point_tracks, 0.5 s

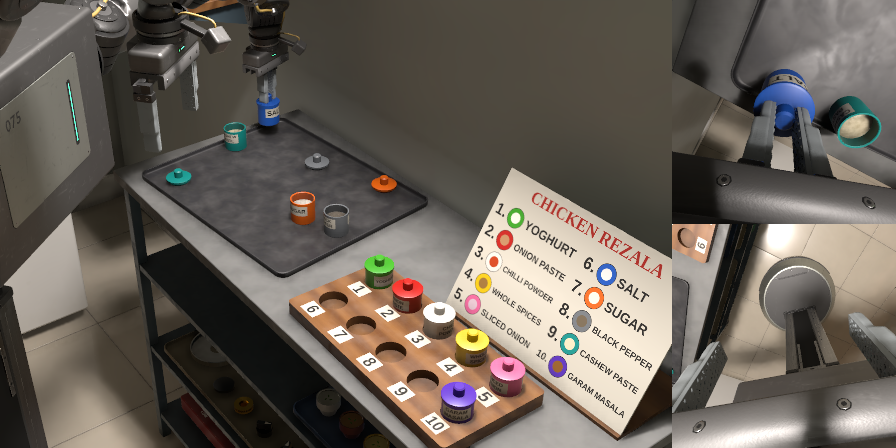R -218 -137 1307, 0 83 56, -28 54 -80, 110. L -157 -294 2256, 0 83 56, -56 46 -68, 16. Base. Camera 1110, 0 -83 -56
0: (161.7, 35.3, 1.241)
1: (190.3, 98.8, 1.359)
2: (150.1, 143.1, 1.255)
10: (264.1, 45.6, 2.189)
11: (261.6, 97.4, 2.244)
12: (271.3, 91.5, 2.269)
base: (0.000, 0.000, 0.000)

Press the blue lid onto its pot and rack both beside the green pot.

0: (161.8, 35.3, 1.241)
1: (190.4, 98.7, 1.359)
2: (150.2, 143.1, 1.256)
10: (272.0, 53.1, 2.087)
11: (271.4, 105.8, 2.147)
12: (277.0, 102.2, 2.161)
